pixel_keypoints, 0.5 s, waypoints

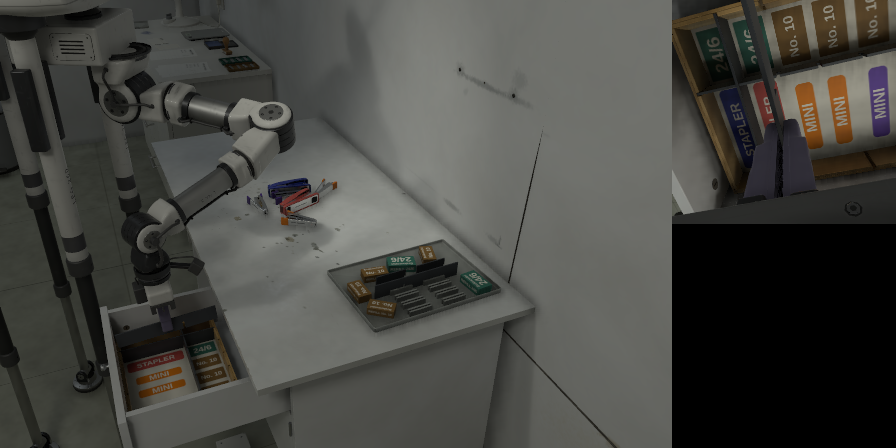R -351 206 1289, 5 85 53, 39 47 -79, 2. Base. Camera 942, 0 -86 -50

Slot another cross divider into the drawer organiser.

R322602518333665515335672518 B500500500
